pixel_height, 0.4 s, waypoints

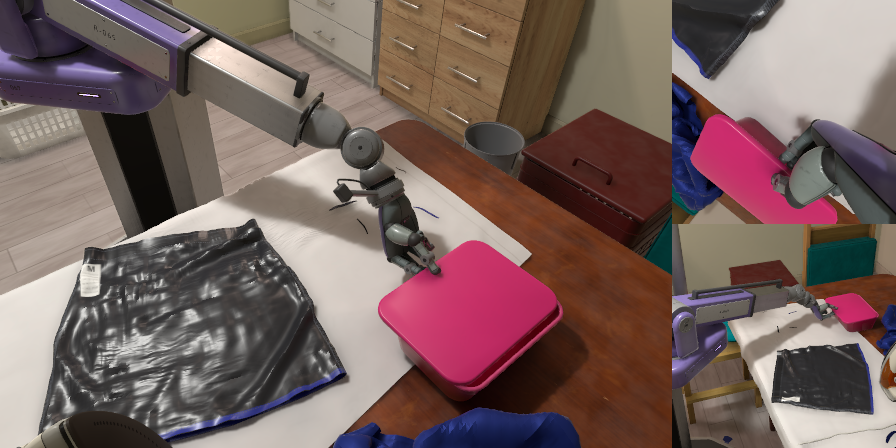R 152 617 530, 63 7 -77, -7 100 3, 0, tips 15 38 122, 23 54 121, 7 51 122, -8 29 65, -16 31 56. Camera 695, 0 69 72, 100 0 0

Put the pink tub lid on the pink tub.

R431271078500500501502t500499500i500501500m500501500r500500500l501500500
